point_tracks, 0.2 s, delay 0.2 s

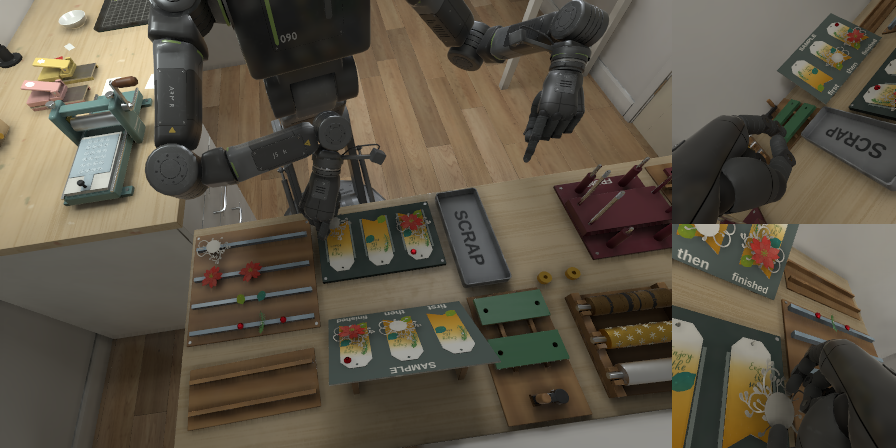R -13 3 814, 9 50 86, -33 83 -45, 20, tips 16 22 107, 17 69 108, 6 44 67, -10 42 59, -21 41 54. L 410 -170 734, 0 71 70, 32 -67 67, 0, tips 33 -78 94, 29 -110 122, 6 -40 64, -10 -38 59, -22 -38 55. Base. Camera 747, -9 -50 -86
0: (323.6, 194.6, 0.711)
1: (332.4, 217.4, 0.823)
2: (326.7, 231.7, 0.805)
3: (0.016, 0.022, 0.107)
4: (0.017, 0.069, 0.108)
5: (0.006, 0.044, 0.067)
6: (-0.010, 0.042, 0.059)
7: (-0.021, 0.041, 0.054)
10: (557.7, 84.5, 0.650)
11: (532.0, 139.0, 0.741)
12: (532.5, 143.9, 0.727)
13: (0.033, -0.078, 0.094)
14: (0.029, -0.110, 0.122)
15: (0.006, -0.040, 0.064)
16: (-0.010, -0.038, 0.059)
17: (-0.022, -0.038, 0.055)
base: (0.000, 0.000, 0.000)

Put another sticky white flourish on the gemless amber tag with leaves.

0: (364.5, 193.2, 0.714)
1: (367.6, 216.1, 0.826)
2: (363.0, 229.6, 0.809)
3: (0.016, 0.023, 0.106)
4: (0.017, 0.067, 0.107)
6: (-0.011, 0.042, 0.059)
10: (558.0, 84.7, 0.649)
11: (532.2, 139.1, 0.741)
12: (532.8, 144.0, 0.727)
14: (0.029, -0.109, 0.121)
